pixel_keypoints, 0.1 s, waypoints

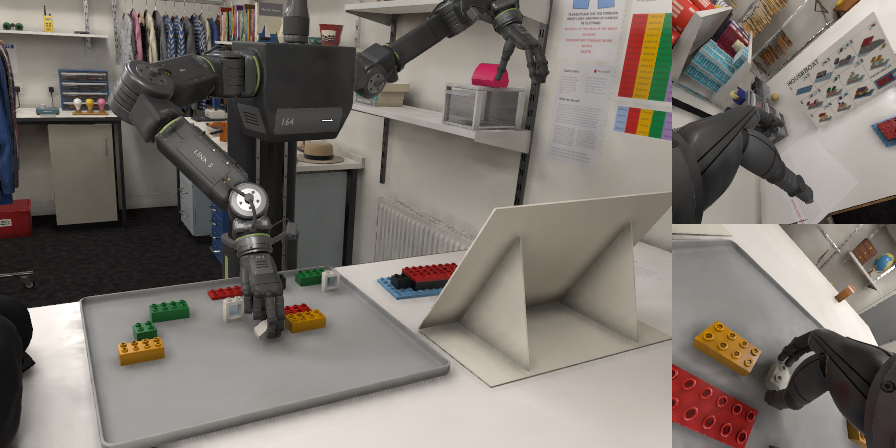R -112 166 965, -5 95 30, 37 29 -88, 42, tips 12 12 104, 20 66 105, 5 67 105, -8 34 56, -18 33 50. L 401 -324 1282, -5 96 29, -59 -26 76, 81, tips 13 10 103, 18 -89 104, 3 -89 105, -11 -90 102, -24 -88 86. Base. Camera 471, 5 -95 -29

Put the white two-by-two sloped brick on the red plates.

R433546500429636496437657505t500505500i500495500m500495500r500500500l500500500 L686196500 B500500500
